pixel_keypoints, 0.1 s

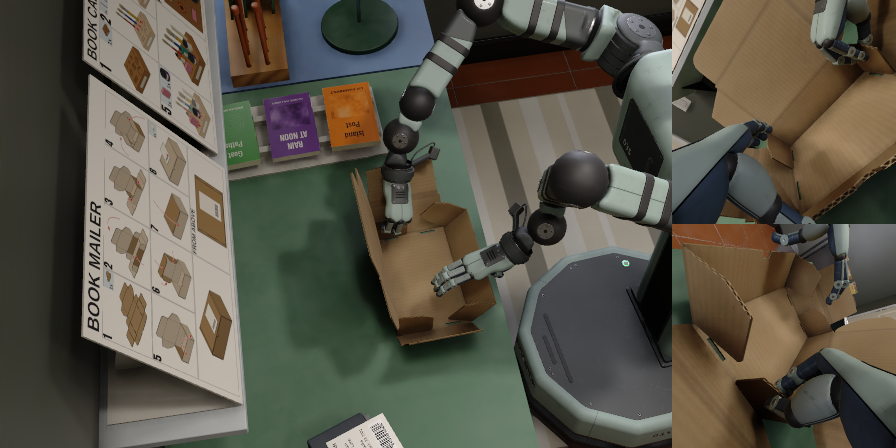R 118 3 1916, -20 51 84, 15 86 -49, 0, tips 12 31 104, 17 40 105, 6 41 104, -10 42 101. L 252 113 1814, -22 62 76, 92 -11 36, 81, tips 12 31 89, 18 -110 90, 3 -110 91, -10 -111 87. Base. Camera 1653, -7 -55 -83

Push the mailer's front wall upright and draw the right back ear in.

R571458507555498507557510507t505534482i498483491m498493496r500498499 L641538503641588503596597501t500499500i500500500m500500500r500500500 B500500500
